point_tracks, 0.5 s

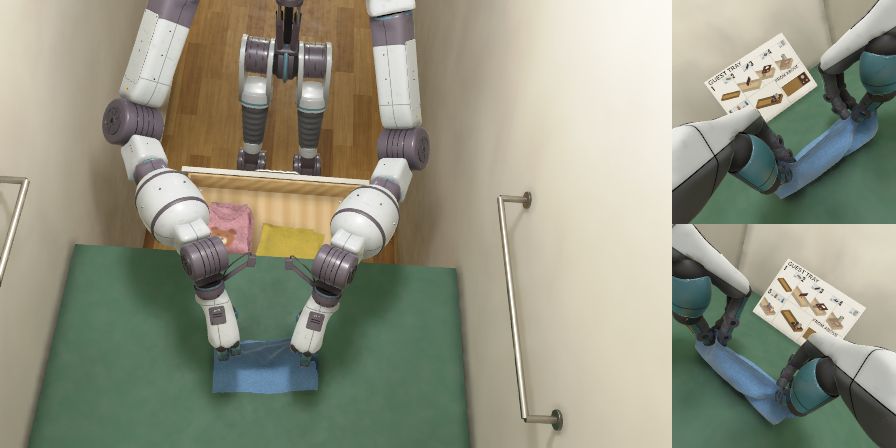R -247 279 1485, -3 49 87, 16 86 -48, 0, tips 24 52 152, 29 72 154, 6 63 154. L -86 291 1499, -19 48 86, 19 -84 51, 0, tips 21 -48 152, 36 -61 155, 6 -65 153. Base. Camera 2385, 11 -45 -88
0: (223.7, 323.4, 1.381)
1: (229.7, 337.5, 1.490)
2: (230.4, 345.6, 1.481)
3: (0.024, 0.052, 0.152)
4: (0.029, 0.072, 0.154)
5: (0.006, 0.063, 0.154)
10: (306.4, 328.4, 1.396)
11: (299.9, 341.6, 1.504)
12: (298.1, 349.5, 1.494)
13: (0.021, -0.048, 0.152)
14: (0.036, -0.061, 0.155)
15: (0.006, -0.065, 0.153)
base: (0.000, 0.000, 0.000)

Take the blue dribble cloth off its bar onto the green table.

0: (226.1, 310.9, 1.434)
1: (231.4, 322.2, 1.546)
2: (232.1, 330.1, 1.537)
3: (0.024, 0.072, 0.143)
4: (0.029, 0.057, 0.149)
5: (0.006, 0.056, 0.150)
10: (306.0, 315.3, 1.448)
11: (300.4, 325.8, 1.559)
12: (298.6, 333.6, 1.550)
13: (0.024, -0.071, 0.143)
14: (0.028, -0.045, 0.147)
15: (0.007, -0.060, 0.151)
